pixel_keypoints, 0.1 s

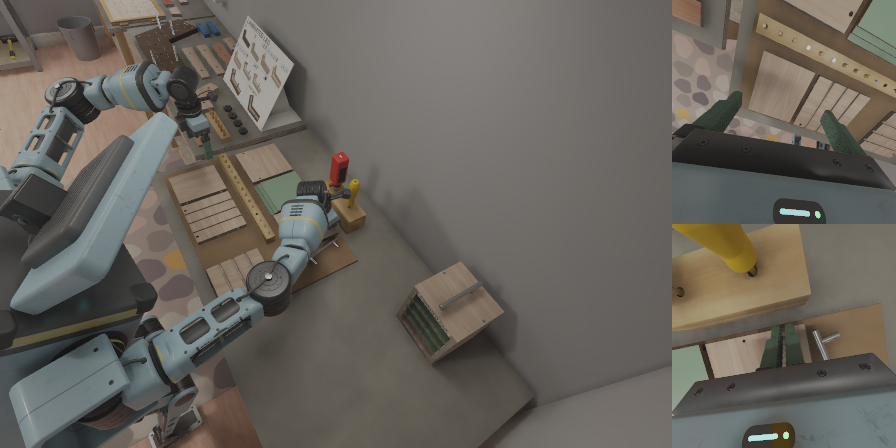R -12 -4 1133, 25 39 89, 52 72 -46, 6. L -432 -251 1092, -11 60 79, 65 65 -40, 110. Base. Camera 944, 11 -60 -79

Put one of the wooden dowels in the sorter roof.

R485477512493499508496503513 L356332502375398501355364501 B500500500
